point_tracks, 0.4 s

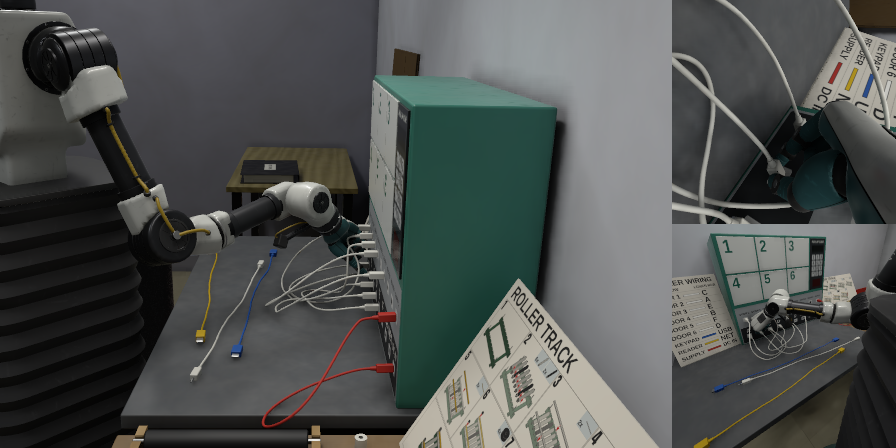R 58 104 1464, 64 76 6, -2 -7 100, 0, tips 14 37 124, 16 59 127, 6 45 62, -10 43 56, -22 42 51. Base. Camera 1386, 2 -96 -28
0: (326.1, 228.8, 1.456)
1: (361.3, 270.8, 1.454)
2: (360.8, 269.6, 1.474)
3: (0.014, 0.037, 0.124)
4: (0.016, 0.059, 0.127)
5: (0.006, 0.045, 0.062)
6: (-0.010, 0.043, 0.056)
7: (-0.022, 0.042, 0.051)
base: (0.000, 0.000, 0.000)

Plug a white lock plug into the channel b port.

0: (325.6, 228.6, 1.456)
1: (360.9, 270.9, 1.450)
2: (360.1, 269.2, 1.478)
3: (0.015, 0.028, 0.125)
4: (0.016, 0.065, 0.125)
5: (0.006, 0.045, 0.069)
6: (-0.010, 0.042, 0.061)
7: (-0.021, 0.039, 0.057)
